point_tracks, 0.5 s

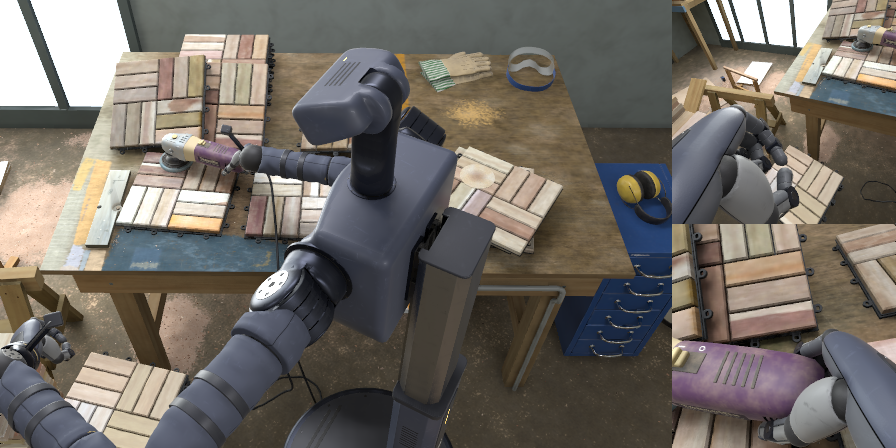R -300 -170 1899, -63 36 69, 43 -57 70, 37, tips 14 13 127, 20 71 125, 4 57 126, -12 58 122, -28 60 109. L -495 224 1209, 35 35 87, 66 57 -49, 0, tips 18 -37 106, 19 -56 108, 6 -44 74, -10 -40 66, -21 -39 60. Base. Camera 1380, 1 -66 -75
0: (254.2, 146.0, 1.816)
1: (226.1, 169.4, 1.879)
2: (236.7, 159.3, 1.918)
3: (0.014, 0.013, 0.127)
4: (0.020, 0.071, 0.125)
5: (0.004, 0.057, 0.126)
6: (-0.012, 0.058, 0.122)
7: (-0.028, 0.060, 0.109)
10: (16.4, 330.9, 1.105)
11: (69.0, 348.2, 1.204)
12: (64.0, 341.0, 1.214)
13: (0.018, -0.037, 0.106)
14: (0.019, -0.056, 0.108)
15: (0.006, -0.044, 0.074)
16: (-0.010, -0.040, 0.066)
17: (-0.021, -0.039, 0.060)
base: (0.000, 0.000, 0.000)

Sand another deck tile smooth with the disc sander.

0: (223.8, 139.5, 1.830)
1: (197.6, 162.3, 1.894)
2: (204.7, 154.8, 1.923)
3: (0.017, 0.035, 0.125)
4: (0.020, 0.053, 0.120)
5: (0.004, 0.047, 0.121)
7: (-0.028, 0.061, 0.109)
10: (16.8, 331.4, 1.104)
11: (69.4, 348.5, 1.203)
12: (64.4, 341.4, 1.213)
13: (0.018, -0.037, 0.107)
14: (0.019, -0.056, 0.107)
15: (0.006, -0.044, 0.075)
